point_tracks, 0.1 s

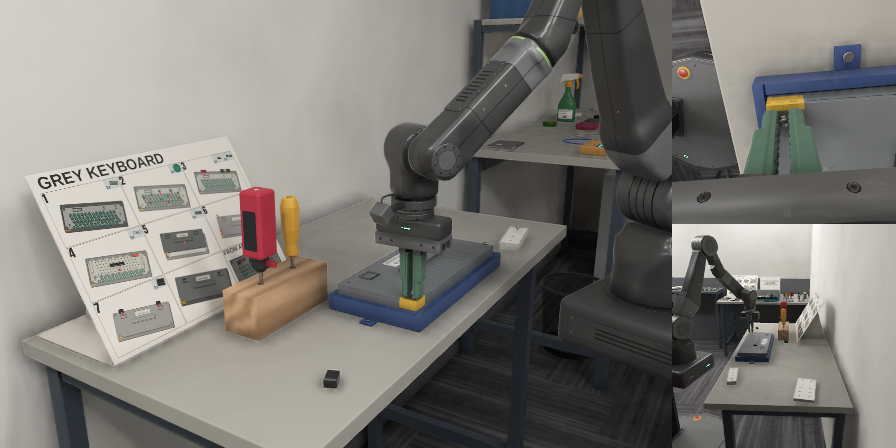R 123 103 1006, 2 96 28, -83 -14 55, 8. Base. Camera 448, -2 -96 -28
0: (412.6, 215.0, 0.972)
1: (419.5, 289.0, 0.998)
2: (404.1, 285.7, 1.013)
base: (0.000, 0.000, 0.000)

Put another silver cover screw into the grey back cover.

0: (412.7, 215.9, 0.973)
1: (418.9, 289.7, 0.999)
2: (404.9, 286.7, 1.013)
